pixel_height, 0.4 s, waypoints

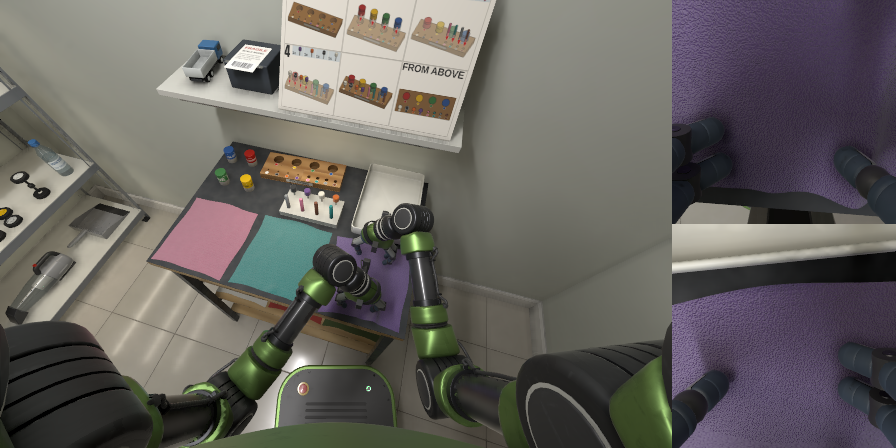R 113 770 381, 0 100 0, 96 0 -28, 66, tips 0 -43 146, 12 41 147, -12 40 147. L 64 770 229, 0 100 1, 96 0 -28, 64, tips 0 39 145, 12 -44 147, -12 -39 147. Base. Head 0 57. Camera 787, 0 84 54, 100 0 0

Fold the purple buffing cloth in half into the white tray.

R372254015500500500511t500499500i500508500m500508500 L357304015500500500520t500510500i500495499m500486500 B500500500
